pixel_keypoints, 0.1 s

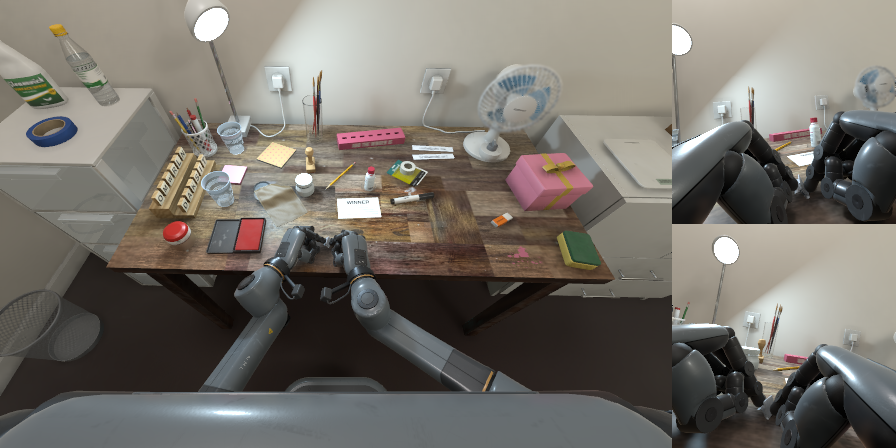R -4 52 724, -44 -7 90, 21 -98 2, 0, tips 24 44 81, 23 46 123, 6 44 75, -13 40 67. L -43 46 724, 62 1 78, 4 100 -4, 0, tips 24 -44 81, 23 -47 124, 6 -44 75, -13 -40 67. Base. Head 0 55. Camera 633, 0 -57 -82

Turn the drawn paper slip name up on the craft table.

R520539499t501499499i500499500m500500500r500500500 L450527501t500500499i500501500m500500500r500500500 B500500500
